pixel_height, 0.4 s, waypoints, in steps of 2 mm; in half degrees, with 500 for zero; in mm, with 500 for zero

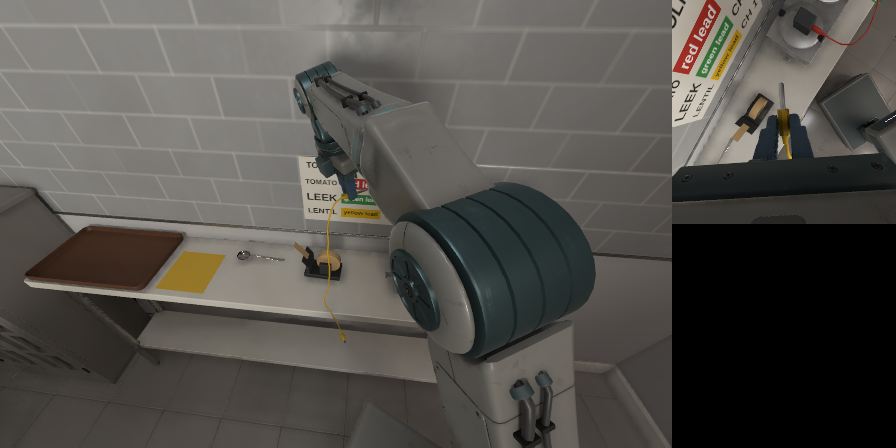R 31 320 477, 25 96 15, 50 0 -87, 13. Camera 1537, 0 66 75, 100 0 0

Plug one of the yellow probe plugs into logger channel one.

R413201586500450500487
